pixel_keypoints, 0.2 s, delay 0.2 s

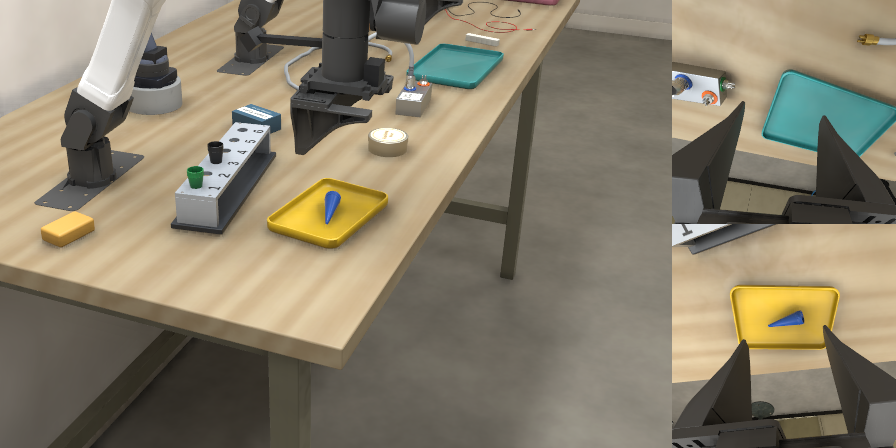R -34 -118 1194, -3 86 50, 29 -47 83, 75. L 149 -373 1688, 1 89 46, 30 -44 85, 75. Camera 582, 2 -88 -48

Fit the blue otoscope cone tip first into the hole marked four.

R475235500466379512480352488
